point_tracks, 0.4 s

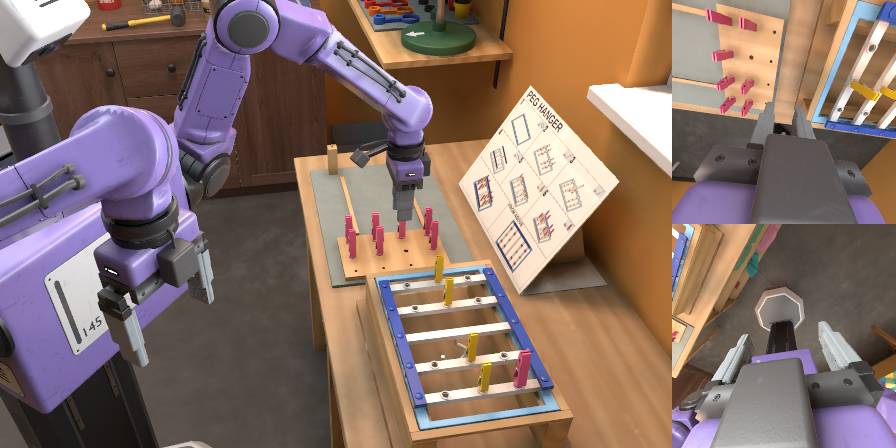R -180 103 676, 2 80 60, -51 53 -68, 94. L 128 -29 1209, 3 80 60, 14 59 -80, 28. Base. Camera 910, -2 -80 -60
0: (145.0, 231.1, 0.604)
1: (202.4, 287.3, 0.715)
2: (129.4, 354.7, 0.637)
10: (403.6, 153.8, 1.137)
11: (404.3, 215.1, 1.190)
12: (398.7, 200.9, 1.228)
base: (0.000, 0.000, 0.000)

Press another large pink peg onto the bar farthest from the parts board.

0: (145.2, 231.3, 0.603)
1: (202.6, 287.5, 0.715)
2: (129.6, 354.9, 0.637)
10: (381.6, 159.2, 1.235)
11: (382.9, 215.4, 1.289)
12: (378.6, 202.1, 1.327)
